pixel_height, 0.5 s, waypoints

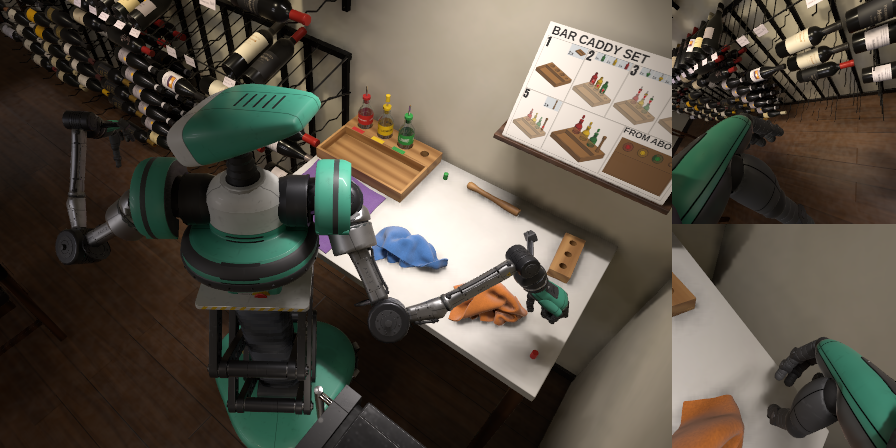R 510 1070 605, -2 100 2, 95 3 -32, 29, tips 15 25 124, 23 69 125, 6 69 125, -10 40 66, -22 39 60. L -659 966 1109, 0 100 0, -3 0 -100, 96, tips 15 12 123, 21 -106 124, 4 -106 125, -13 -107 122, -28 -104 102. Base. Camera 1169, -1 77 64, 100 1 0

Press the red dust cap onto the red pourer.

R538340062500511499499t500500500i501500500m500499500r500500500l500499499 L123150203 B501500500
